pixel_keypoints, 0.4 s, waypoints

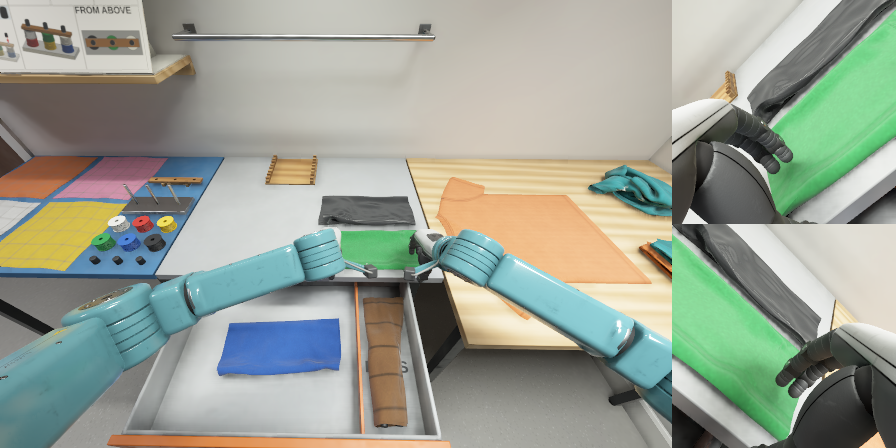R 192 93 613, 0 63 78, 1 -78 63, 58, tips 15 11 124, 21 83 125, 4 83 125. L -10 88 618, 0 63 78, -1 78 -63, 58, tips 15 -10 124, 22 -83 125, 4 -83 125. Base. Head 0 45. Camera 1292, 0 -71 -71

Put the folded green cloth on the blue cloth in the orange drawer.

R591520531581587524575542529t500500500i500500500m500500500 L494517529494580530495542520t500500500i500501500m500500500 B500500500 E500500
